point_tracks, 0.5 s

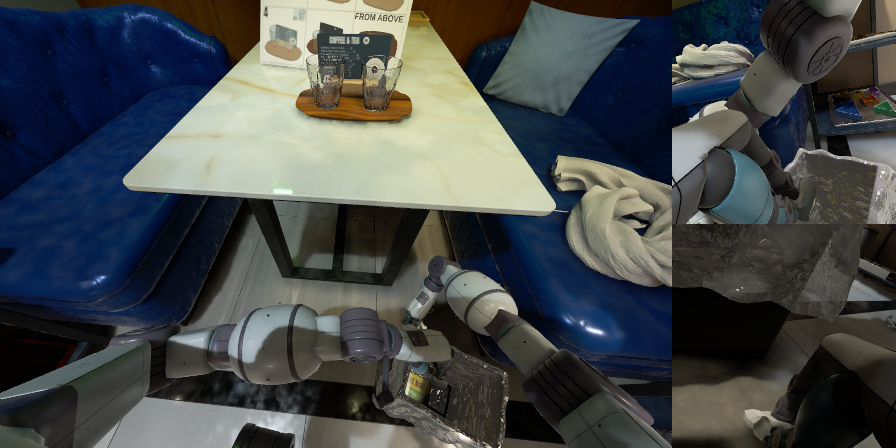R 318 386 887, 8 75 65, -84 40 -37, 6, tips 22 44 153, 30 63 155, 6 76 155. L 235 350 539, 35 76 55, -92 40 2, 0, tips 21 -49 154, 31 -65 156, 6 -62 153. Base. Camera 972, 0 -61 -79
0: (420.6, 304.9, 0.809)
1: (417.6, 318.8, 0.892)
2: (413.1, 322.4, 0.882)
3: (0.022, 0.044, 0.153)
4: (0.030, 0.063, 0.155)
5: (0.006, 0.076, 0.155)
10: (426.6, 345.3, 0.473)
11: (428.8, 369.9, 0.539)
12: (436.5, 366.7, 0.539)
13: (0.021, -0.049, 0.154)
14: (0.031, -0.065, 0.156)
15: (0.006, -0.062, 0.153)
base: (0.000, 0.000, 0.000)

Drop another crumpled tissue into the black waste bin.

0: (425.6, 299.6, 0.765)
1: (421.4, 315.1, 0.847)
2: (417.7, 318.1, 0.839)
3: (0.021, 0.047, 0.153)
4: (0.030, 0.062, 0.154)
5: (0.006, 0.066, 0.155)
10: (446.2, 353.7, 0.466)
11: (445.2, 376.6, 0.534)
12: (453.2, 373.6, 0.533)
13: (0.023, -0.069, 0.146)
14: (0.029, -0.049, 0.149)
15: (0.006, -0.059, 0.152)
